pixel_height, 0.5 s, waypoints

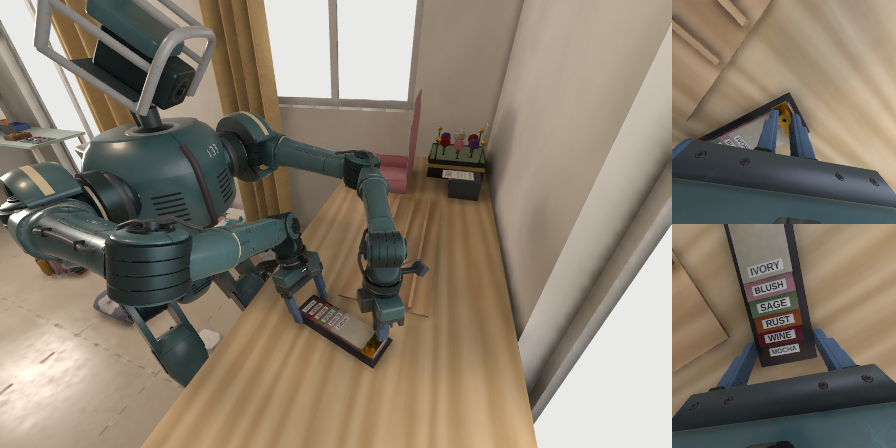R -75 546 494, 24 96 -17, -61 1 -79, 79. L 77 520 402, 1 100 -1, 20 -1 -98, 16. Base. Camera 563, -1 54 84, 100 3 0

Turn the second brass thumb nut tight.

R310305017500500500494 L379329043501544500494
